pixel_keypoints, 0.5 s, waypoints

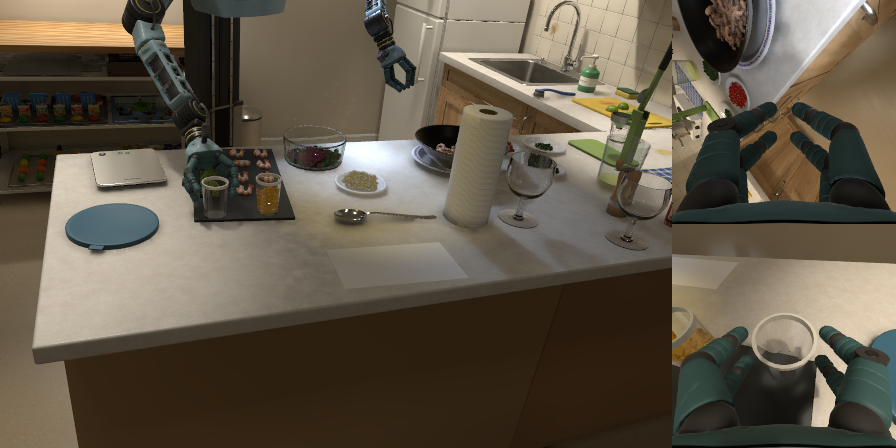R -277 -78 1334, 35 84 -42, -88 15 -44, 73, tips 19 -45 131, 19 45 131, -19 44 131, -19 -44 131. L 232 -466 1957, 44 88 17, -75 26 60, 15, tips 19 16 131, 19 -15 131, -19 -16 131, -19 15 131. Base. Camera 1570, 9 -88 -47

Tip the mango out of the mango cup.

R363370509396427511354435509t500500500i500501500m500501500r500499500 L552242500563295500572289500t500500500i500500500m500500500r500500500 B500500500
